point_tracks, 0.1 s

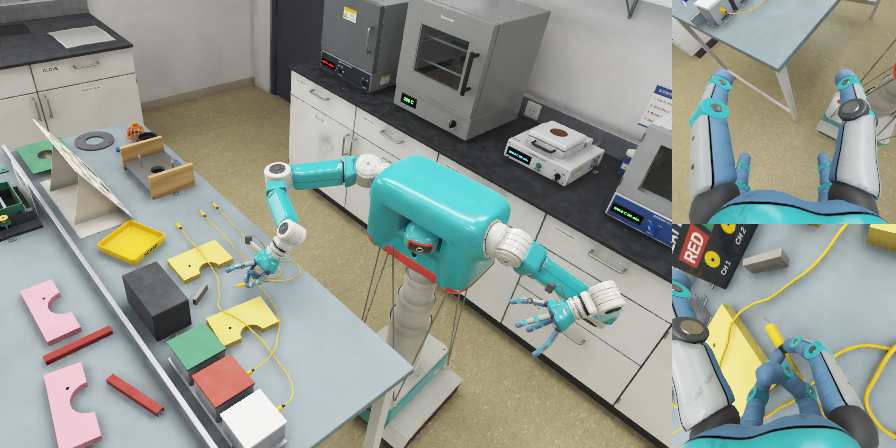R -276 185 1630, -66 73 18, 59 35 72, 67, tips 0 -98 105, 8 0 124, 0 -17 79, -7 0 124. L 506 275 1385, -83 42 37, -25 -87 42, 126, tips 0 73 123, 73 0 123, 0 -73 123, -73 0 123. Base. Camera 1214, 8 -78 -61
0: (271.3, 254.1, 1.609)
1: (237.1, 277.8, 1.599)
2: (257.0, 285.3, 1.662)
3: (0.000, -0.098, 0.105)
4: (0.008, 0.000, 0.124)
5: (0.000, -0.017, 0.079)
6: (-0.007, 0.000, 0.124)
10: (568.5, 309.9, 1.341)
11: (513.0, 300.4, 1.416)
12: (535.3, 352.6, 1.355)
13: (0.000, 0.073, 0.123)
14: (0.073, 0.000, 0.123)
15: (0.000, -0.073, 0.123)
16: (-0.073, 0.000, 0.123)
base: (0.000, 0.000, 0.000)

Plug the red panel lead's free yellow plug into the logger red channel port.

0: (257.4, 253.8, 1.596)
1: (224.8, 280.9, 1.576)
2: (244.2, 286.7, 1.645)
4: (-0.006, 0.000, 0.115)
6: (0.009, 0.000, 0.114)
10: (568.5, 309.9, 1.341)
11: (513.0, 300.5, 1.416)
12: (535.3, 352.6, 1.355)
